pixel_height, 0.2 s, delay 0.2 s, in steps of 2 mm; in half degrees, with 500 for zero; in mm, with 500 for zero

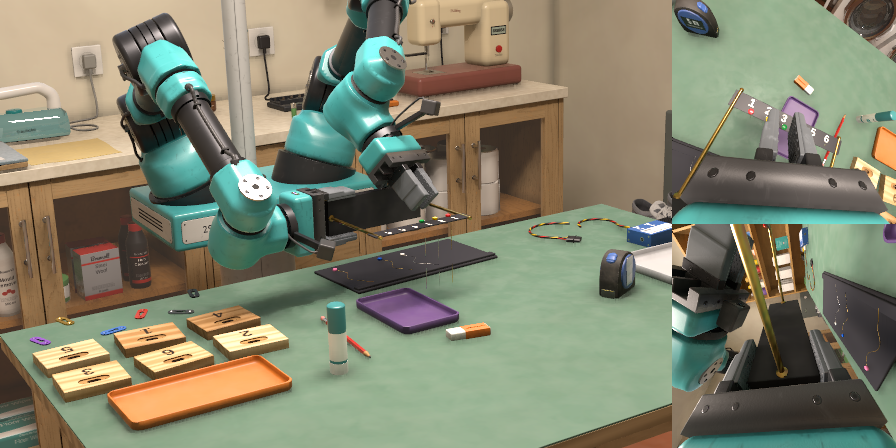R -11 471 1719, 85 1 53, -1 100 0, 60. L 109 433 1661, 50 67 -55, -66 -13 -74, 15. Camera 1401, -1 27 96, 100 5 0

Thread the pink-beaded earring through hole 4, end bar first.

R343212466500500499490 L406167499502502498515
